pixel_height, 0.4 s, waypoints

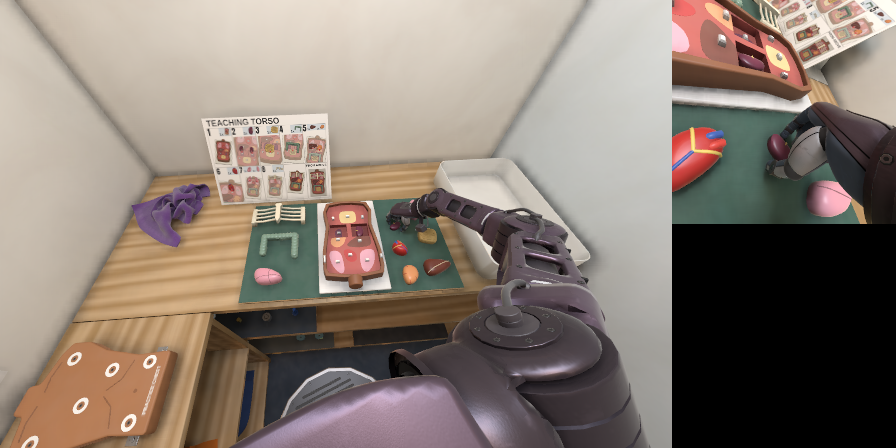R 205 653 492, 0 100 0, -77 0 64, 22, tips 12 15 104, 13 63 106, 5 37 62, -8 34 56, -18 33 50. Base. Camera 676, 0 79 61, 100 0 0

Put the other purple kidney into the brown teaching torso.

R394225022500500500491t500506500i500494500m500500499r500500499l500500500 B500500500
